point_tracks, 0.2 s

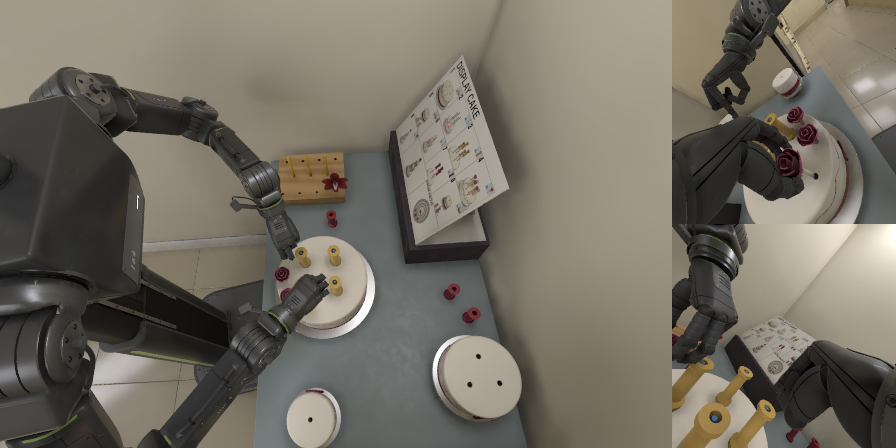R -42 133 754, 41 -8 91, 51 -81 -30, 0, tips 18 37 68, 14 41 105, 5 37 62, -8 34 56, -19 32 50. L -132 62 849, 9 45 89, -39 -81 44, 32, tips 13 -15 105, 21 -60 105, 5 -60 105, -9 -35 50, -17 -32 46. Base. Camera 953, -7 -46 -89
0: (288.6, 294.9, 0.645)
1: (314.6, 283.7, 0.757)
2: (318.8, 277.2, 0.751)
3: (0.018, 0.037, 0.068)
4: (0.014, 0.041, 0.105)
5: (0.005, 0.037, 0.062)
6: (-0.008, 0.034, 0.056)
7: (-0.019, 0.032, 0.050)
10: (272.6, 226.7, 0.742)
11: (281.3, 238.5, 0.860)
12: (287.7, 255.3, 0.837)
13: (0.013, -0.015, 0.105)
14: (0.021, -0.060, 0.105)
15: (0.005, -0.060, 0.105)
16: (-0.009, -0.035, 0.050)
17: (-0.017, -0.032, 0.046)
base: (0.000, 0.000, 0.000)

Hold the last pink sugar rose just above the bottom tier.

0: (288.7, 295.0, 0.645)
1: (314.6, 283.8, 0.757)
2: (318.9, 277.3, 0.751)
4: (0.014, 0.041, 0.104)
6: (-0.009, 0.034, 0.056)
10: (273.1, 227.4, 0.744)
11: (282.6, 241.4, 0.859)
12: (287.2, 253.3, 0.843)
13: (0.013, -0.022, 0.104)
14: (0.020, -0.056, 0.104)
15: (0.005, -0.056, 0.104)
